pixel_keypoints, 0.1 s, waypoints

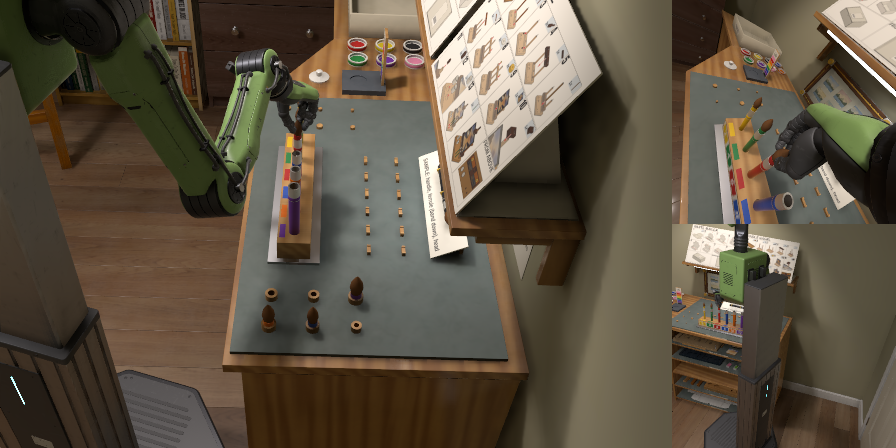R -84 -210 1561, 0 72 70, 70 -50 52, 9, tips 15 36 123, 24 60 125, 6 60 125, -10 43 56. Base. Camera 1972, 4 -71 -70

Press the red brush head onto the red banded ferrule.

R458276497457351499464346496t502518493i498491497m500489495r500499501 B500500500
